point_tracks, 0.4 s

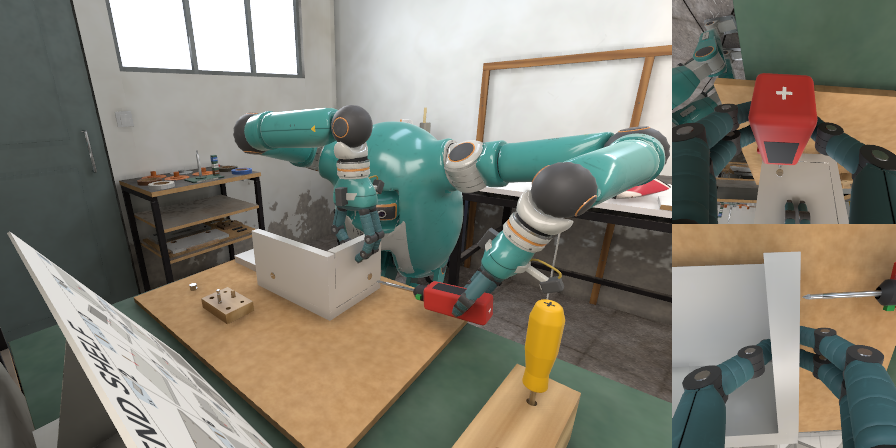R 40 54 686, 5 96 29, 76 15 -64, 11, tips 0 -14 144, 12 14 146, -12 14 146. L 218 131 594, -33 75 58, -65 26 -71, 36, tips 0 25 144, 12 -27 146, -12 -27 146. Base. Camera 391, -3 -95 -32
0: (353.2, 189.9, 0.651)
1: (349.1, 249.2, 0.696)
2: (361.9, 252.4, 0.676)
3: (0.000, -0.014, 0.144)
4: (0.012, 0.014, 0.146)
5: (-0.012, 0.014, 0.146)
10: (508.2, 251.0, 0.525)
11: (458.0, 308.5, 0.575)
12: (471.0, 294.5, 0.614)
13: (0.000, 0.025, 0.144)
14: (0.012, -0.027, 0.146)
15: (-0.012, -0.027, 0.146)
base: (0.000, 0.000, 0.000)

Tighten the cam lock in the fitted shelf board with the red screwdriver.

0: (353.4, 195.9, 0.653)
1: (351.3, 255.0, 0.695)
2: (359.6, 257.3, 0.682)
3: (0.000, 0.015, 0.128)
4: (0.012, -0.010, 0.135)
5: (-0.012, -0.009, 0.136)
10: (505.7, 248.7, 0.526)
11: (457.2, 304.0, 0.581)
12: (466.7, 294.0, 0.610)
13: (0.000, -0.005, 0.131)
14: (0.012, -0.001, 0.137)
15: (-0.012, -0.001, 0.137)
